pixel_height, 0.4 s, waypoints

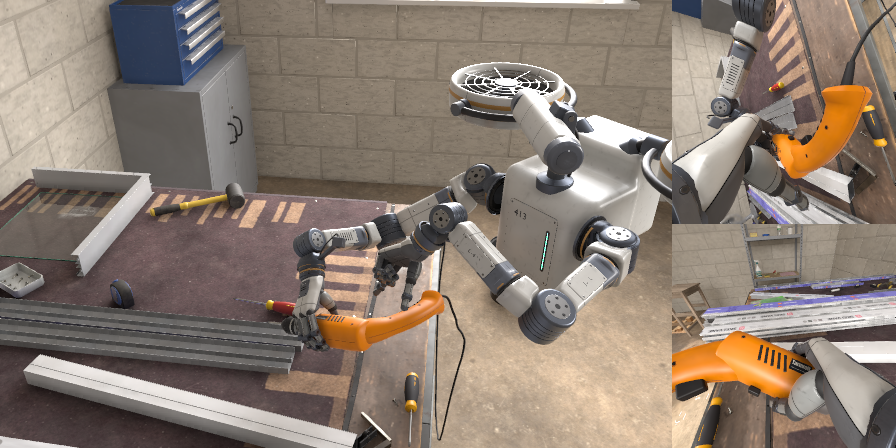R -24 966 1110, 52 77 -38, -55 -4 -83, 52, tips 13 17 124, 21 86 125, 4 83 125, -13 81 121, -27 84 109. L 98 856 1102, -39 78 -49, 44 -31 -84, 71, tips 15 12 123, 15 -104 124, 6 -44 74, -10 -40 66, -21 -39 59. Camera 1122, -1 52 85, 100 2 0

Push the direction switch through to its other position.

R332333159500500498485t510538487i500479498m500493499r501498500l498498500 L386300259497501497500t500500500i501498500m500500500r500500500l500500500
